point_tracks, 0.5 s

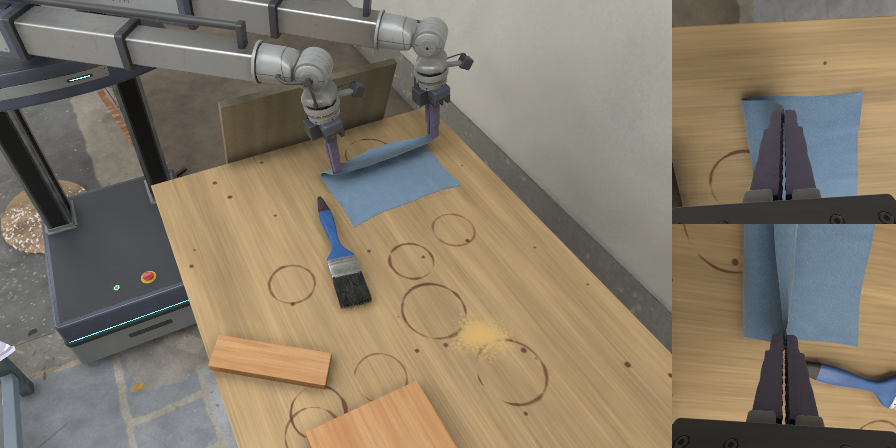R -1 -129 1108, 16 62 76, 46 64 -62, 2. L 223 -214 1189, 16 62 77, 46 64 -62, 2. Camera 1602, 1 -66 -75
0: (324.4, 119.7, 1.017)
1: (332.1, 160.2, 1.115)
2: (336.8, 166.1, 1.101)
10: (430.8, 87.0, 1.097)
11: (434.6, 132.5, 1.182)
12: (429.1, 127.5, 1.196)

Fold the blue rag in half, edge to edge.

0: (325.5, 128.5, 0.987)
1: (344.1, 173.9, 1.070)
2: (348.3, 178.0, 1.055)
10: (435.4, 94.8, 1.067)
11: (449.7, 142.8, 1.135)
12: (444.5, 139.5, 1.150)
